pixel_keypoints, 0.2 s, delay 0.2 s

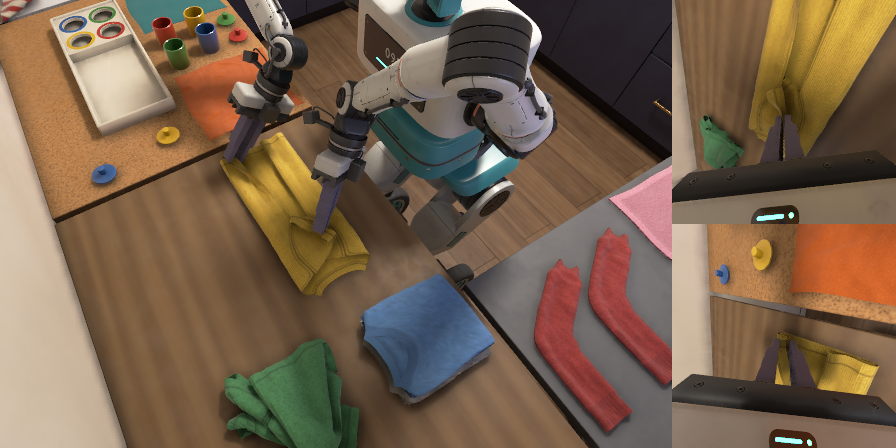R -226 -155 1000, -52 69 51, 67 -4 74, 18. L -31 1 895, -27 82 51, 41 -38 83, 4. Base. Camera 808, -1 -51 -86

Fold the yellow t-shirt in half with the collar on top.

R421329497392393499407395499 L500419500488491509480502496 B500500500
